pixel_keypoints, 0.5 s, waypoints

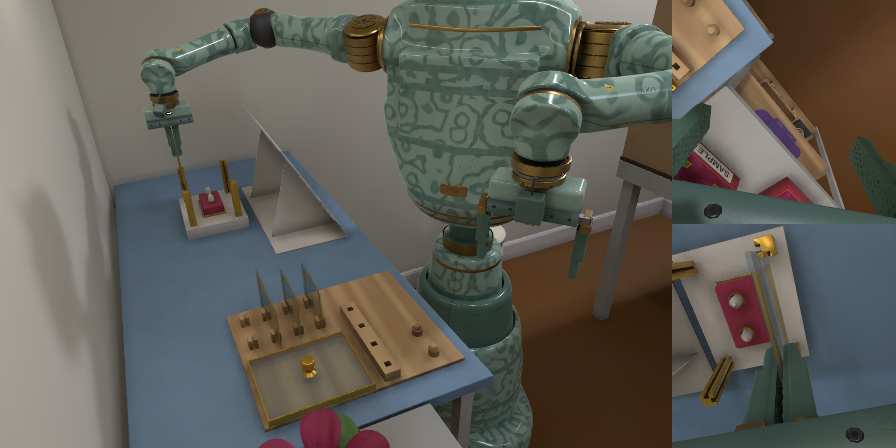R -414 -190 1345, 6 87 50, -94 22 -27, 2. L 263 47 717, 6 87 50, 88 19 -44, 110. Base. Camera 685, -6 -87 -49

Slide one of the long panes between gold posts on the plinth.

R335351519347415517343417519 L699431500 B500500500
